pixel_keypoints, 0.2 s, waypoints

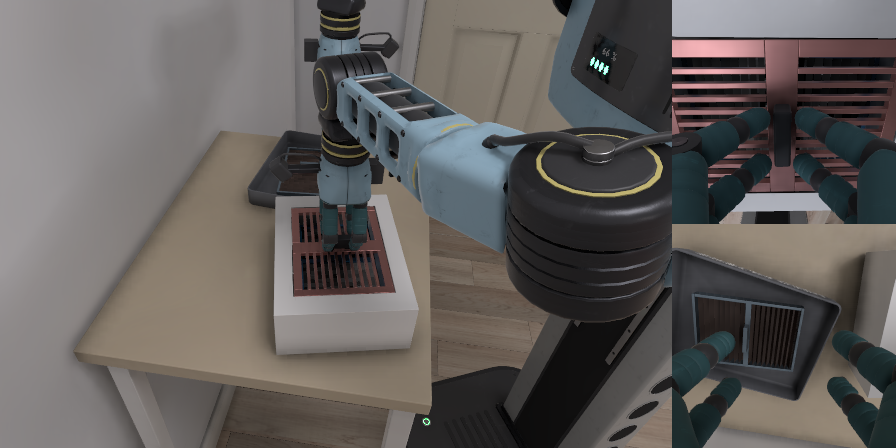R 0 -184 796, -4 76 65, 9 65 -76, 64, tips 19 -40 131, 19 40 131, -19 40 131, -19 -40 131. L 6 15 662, -4 75 66, -8 -66 75, 15, tips 19 15 130, 19 -17 130, -19 -17 130, -19 15 131. Base. Camera 543, 4 -76 -64

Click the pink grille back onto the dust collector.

R502228500497317502501354498t500500500i500501500m500501500r500499500 L515370455506455495513523424t500534500i500466501m500466501r500534500
